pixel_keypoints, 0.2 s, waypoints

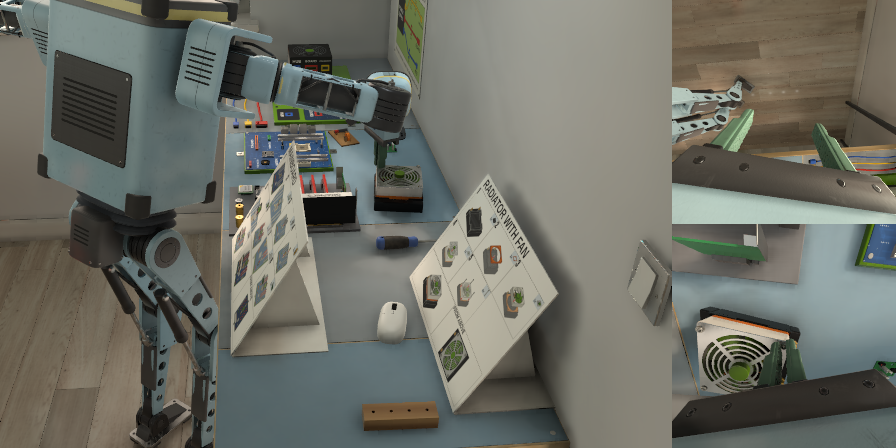R 118 -167 2069, -2 85 53, -42 -49 76, 8. L -640 -460 2157, -3 84 54, 20 -52 83, 82. Base. Camera 1021, 2 -85 -53

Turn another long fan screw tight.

R545348501544411502540405499 L267192500 B500500500
